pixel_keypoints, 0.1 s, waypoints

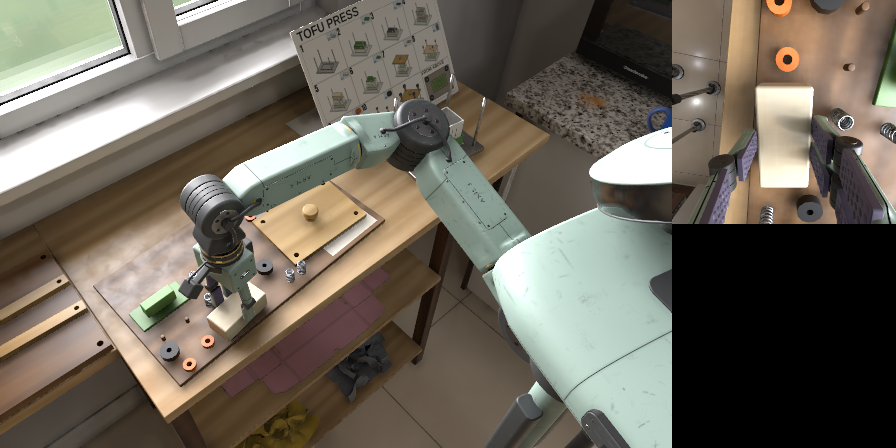R -174 135 949, -1 65 76, -79 -48 39, 48. Base. Camera 864, 1 -65 -76

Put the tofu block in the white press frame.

R388550497412627498386599496 B500500500
